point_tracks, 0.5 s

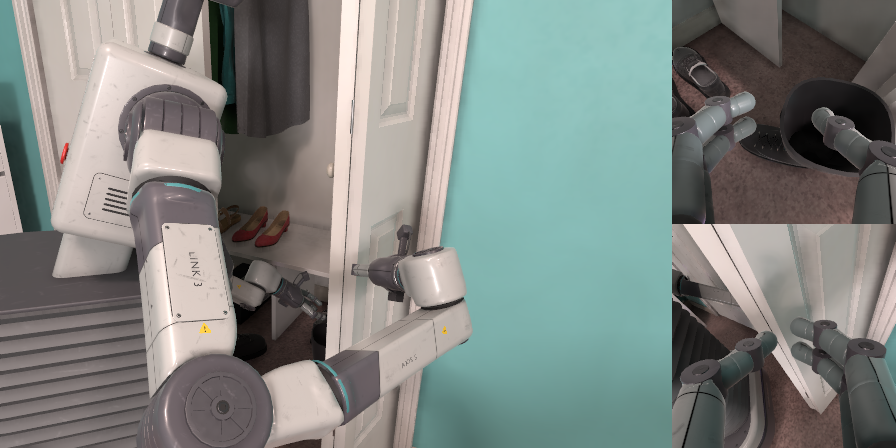R 67 94 892, -32 9 94, 94 17 30, 10, tips 0 -14 146, 12 13 147, -12 13 147. L -55 272 1463, 69 52 50, 33 39 -86, 47, tips 0 32 146, 12 -32 147, -12 -32 147. Camera 1153, 5 -93 -36
0: (398.2, 272.9, 0.778)
1: (362.9, 271.1, 0.887)
2: (377.6, 273.2, 0.896)
3: (0.000, -0.014, 0.146)
4: (0.012, 0.013, 0.147)
5: (-0.012, 0.013, 0.147)
10: (289.1, 292.6, 1.403)
11: (320.7, 315.7, 1.434)
12: (314.5, 304.1, 1.491)
13: (0.000, 0.032, 0.146)
14: (0.012, -0.032, 0.147)
15: (-0.012, -0.032, 0.147)

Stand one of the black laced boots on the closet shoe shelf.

0: (398.3, 273.5, 0.779)
1: (362.8, 271.5, 0.887)
2: (377.7, 273.8, 0.897)
3: (0.000, -0.015, 0.146)
10: (294.9, 309.4, 1.441)
11: (324.8, 331.4, 1.472)
12: (321.0, 323.0, 1.515)
13: (0.000, 0.022, 0.146)
14: (0.012, -0.022, 0.147)
15: (-0.012, -0.022, 0.147)
